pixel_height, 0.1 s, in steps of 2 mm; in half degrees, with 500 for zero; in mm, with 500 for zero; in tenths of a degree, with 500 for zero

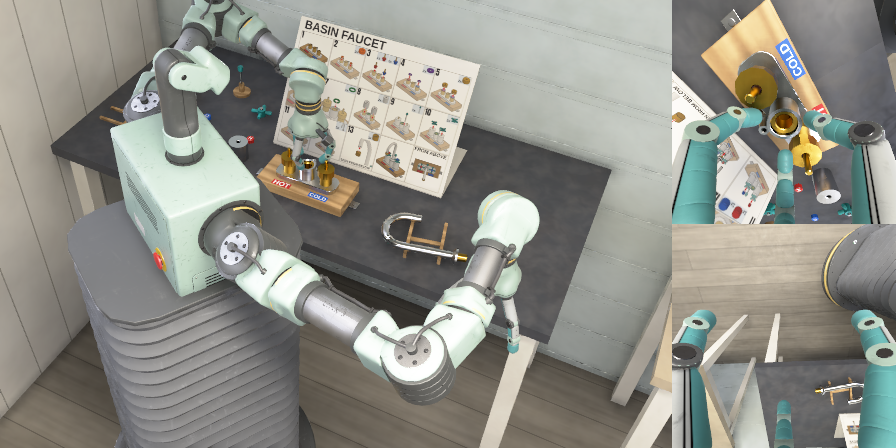R 299 1098 883, 0 100 0, -52 0 85, 142, tips 0 -82 147, 71 41 147, -71 41 147. L -26 1261 1491, 0 100 0, -47 0 -88, 50, tips 0 32 147, 31 -17 146, -29 -15 146. Base. Camera 2205, 2 71 71, 100 -3 0

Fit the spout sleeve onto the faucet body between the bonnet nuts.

R482313554500500500500t500500500 L297137497500486500485t500493498i489505498m509504498 B500500500
